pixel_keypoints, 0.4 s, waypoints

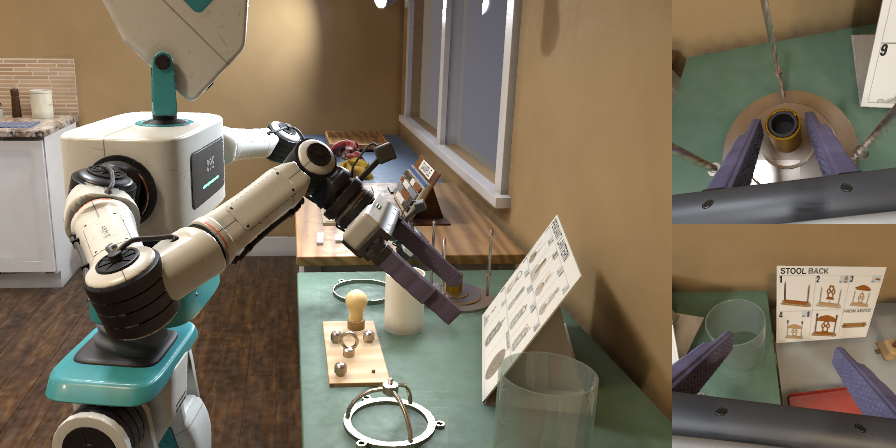R 156 94 992, 75 66 5, -17 26 -95, 128. L 298 132 1838, 75 62 21, 4 28 -96, 55. Base. Camera 682, 1 -96 -27

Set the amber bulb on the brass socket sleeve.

R547514500 L581516495620567495614553495 B500500500
